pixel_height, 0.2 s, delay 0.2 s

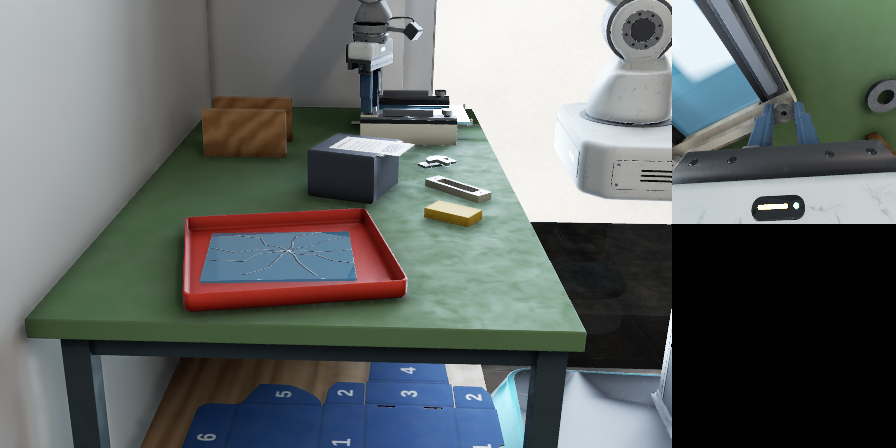R 66 328 1557, 0 100 0, -43 0 -90, 23. Base. Camera 402, 0 34 94, 100 0 0

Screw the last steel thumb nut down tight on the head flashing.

R370104075500612499494
